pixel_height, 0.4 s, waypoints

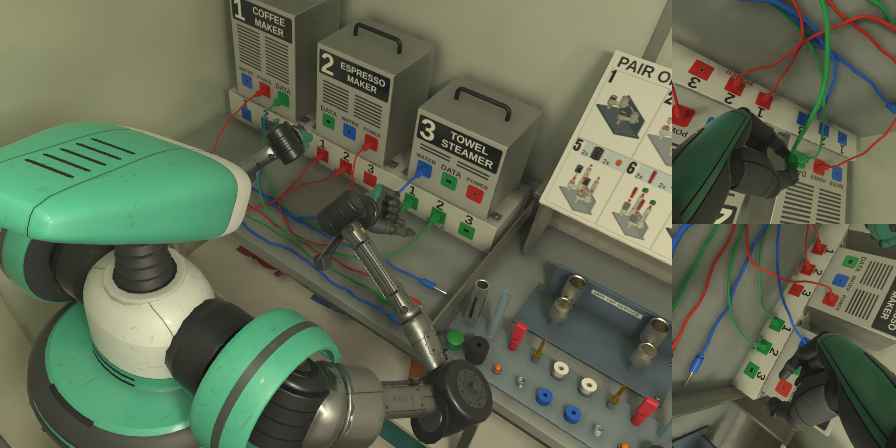R 161 805 801, 85 52 12, -29 27 92, 13, tips 15 28 124, 15 67 125, 7 44 74, -10 40 66, -21 39 60. L -106 797 1089, -42 7 91, -54 -82 -19, 3, tips 15 -34 125, 16 -59 126, 7 -45 63, -10 -43 56, -22 -42 51. Base. Camera 983, 3 71 71, 100 -4 0

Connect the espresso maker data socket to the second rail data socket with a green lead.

R403226178500500500501t500500501i500500500m500500500r500500500l500500501 L288130177497518525497t501487496i501511496m500500500r500500500l501500500 B500500500
